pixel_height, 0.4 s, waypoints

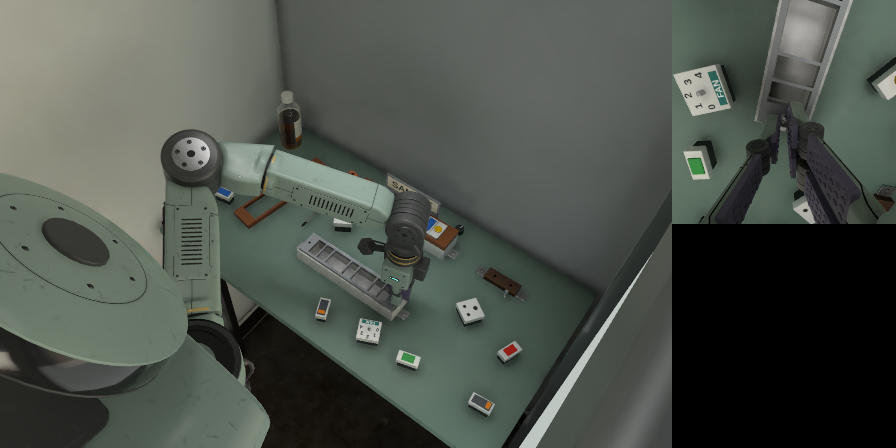R 107 1073 633, 0 100 0, 41 0 91, 7. Base. Camera 1130, -1 80 60, 100 1 0

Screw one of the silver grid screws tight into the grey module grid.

R395296057500605500493 B500500500
